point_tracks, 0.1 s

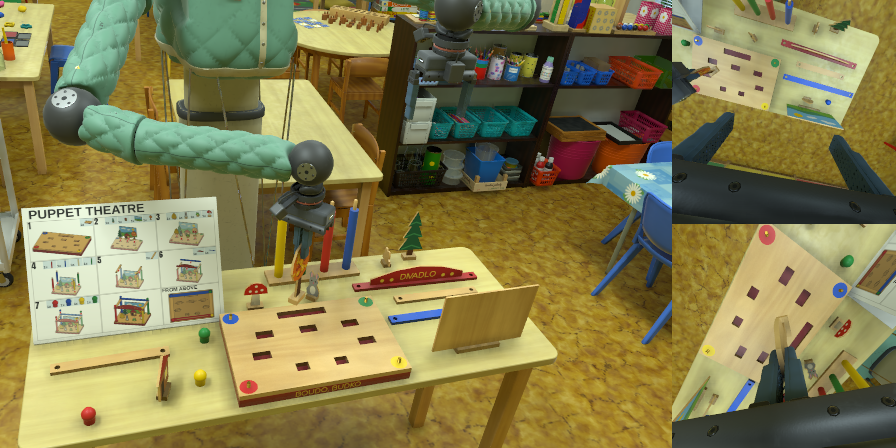R -73 57 1278, -12 84 53, -90 -32 31, 4. L 204 -230 1239, -11 84 53, 93 -10 35, 110. Camera 1006, 11 -84 -53
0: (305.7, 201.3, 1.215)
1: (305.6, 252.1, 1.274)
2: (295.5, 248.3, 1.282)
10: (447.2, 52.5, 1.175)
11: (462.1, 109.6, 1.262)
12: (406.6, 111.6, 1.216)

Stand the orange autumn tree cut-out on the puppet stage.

0: (328.6, 201.2, 1.243)
1: (326.3, 251.4, 1.301)
2: (319.3, 247.2, 1.311)
10: (447.0, 52.5, 1.175)
11: (462.0, 109.7, 1.261)
12: (406.5, 111.7, 1.216)
